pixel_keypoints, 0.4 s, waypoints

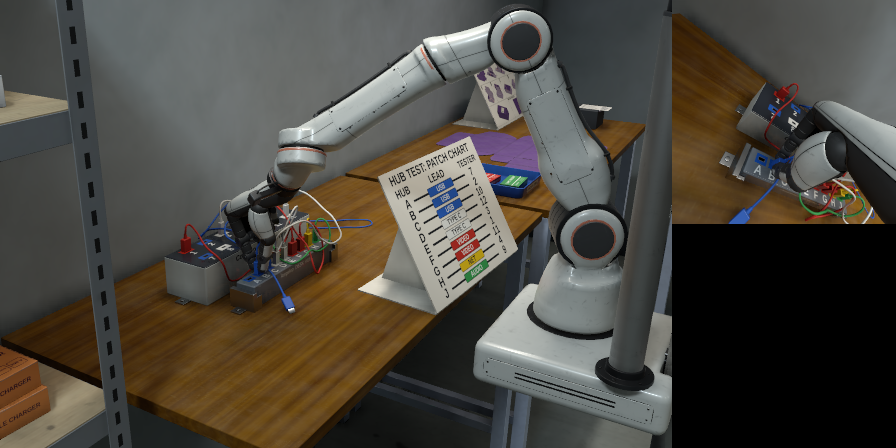R -162 76 1495, 5 90 43, -77 -24 60, 0, tips 20 49 177, 24 73 178, 9 64 89, -14 61 80, -31 59 73. Base. Camera 1560, 1 -93 -36

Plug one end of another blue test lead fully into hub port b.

R415482502425565502418560502t506540482i508460479m500500500r499500500l501500501 B500500500
